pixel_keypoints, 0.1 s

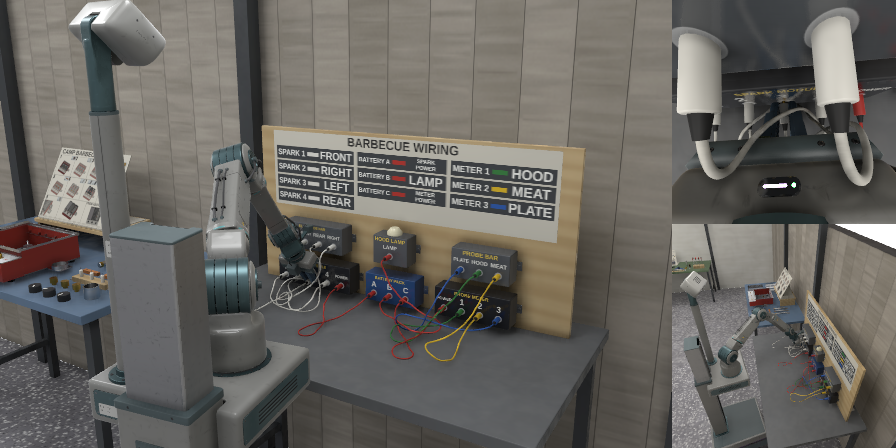R -80 169 2108, 33 63 70, 84 14 -52, 13. Camera 773, -2 -96 -27

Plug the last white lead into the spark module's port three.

R460544503472577502478579505
